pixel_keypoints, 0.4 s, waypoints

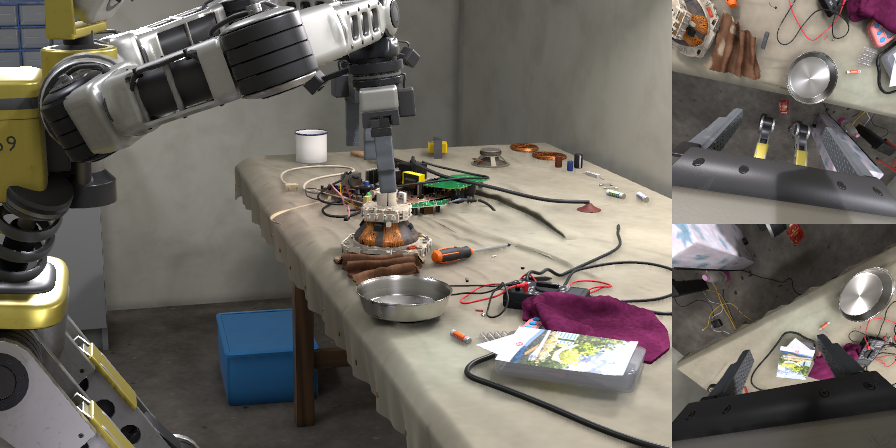R 67 -62 1467, 11 97 20, 4 -21 98, 89. L 40 -124 1752, 1 97 25, 21 24 -95, 110. Camera 1296, -1 -97 -25

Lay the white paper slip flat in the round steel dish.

R539364523552506527586478501 L527253506
